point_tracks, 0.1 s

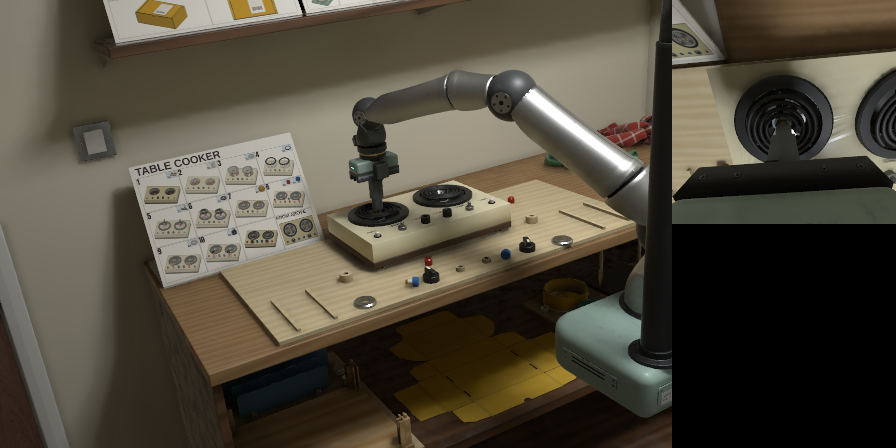R 100 -47 1692, 11 92 37, 90 -25 37, 0. Base. Camera 690, -11 -93 -36
0: (371.9, 156.1, 1.648)
1: (372.8, 204.5, 1.689)
2: (380.0, 202.5, 1.696)
base: (0.000, 0.000, 0.000)

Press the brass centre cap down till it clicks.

0: (378.9, 149.1, 1.650)
1: (379.7, 197.7, 1.690)
2: (386.9, 195.7, 1.697)
